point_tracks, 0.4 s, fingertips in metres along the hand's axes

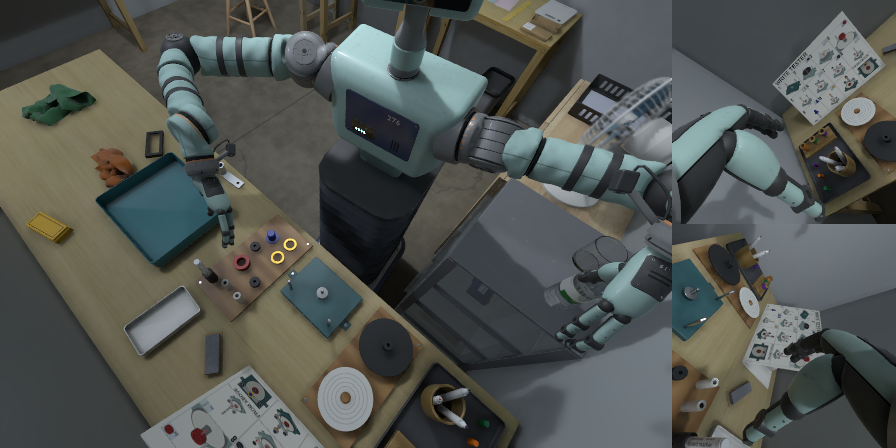R -252 6 651, -25 73 64, 59 64 -49, 81, tips 13 -10 103, 18 89 104, 3 90 105. L 321 110 402, -5 47 88, 58 -70 41, 81, tips 13 10 103, 18 -89 104, 3 -90 105. Base. Camera 850, 5 -47 -88
0: (218.8, 180.0, 0.575)
1: (209.4, 211.2, 0.676)
2: (228.2, 241.1, 0.626)
3 thumb: (0.013, -0.010, 0.103)
4 index: (0.018, 0.089, 0.104)
5 middle: (0.003, 0.090, 0.105)
10: (667.3, 277.3, 0.296)
11: (584.5, 276.3, 0.423)
12: (565.5, 338.0, 0.381)
13 thumb: (0.013, 0.010, 0.103)
14 index: (0.018, -0.089, 0.104)
15 middle: (0.003, -0.090, 0.105)
base: (0.000, 0.000, 0.000)

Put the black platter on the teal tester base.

0: (223.3, 177.7, 0.610)
1: (228.5, 194.0, 0.734)
2: (243.3, 226.2, 0.693)
10: (667.3, 278.1, 0.296)
11: (584.4, 276.8, 0.422)
12: (565.3, 338.7, 0.381)
